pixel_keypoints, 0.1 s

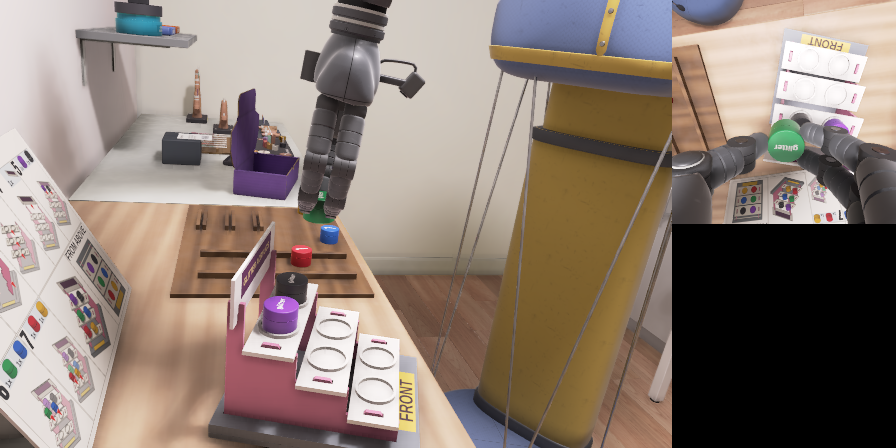R -17 -38 630, -21 92 33, 0 34 -94, 29, tips 0 -27 176, 15 25 178, -15 25 178. Base. Camera 1198, 10 -94 -34

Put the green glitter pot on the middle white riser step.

R524306405499464404497478421t500509497i500494498m500492498 B500500500
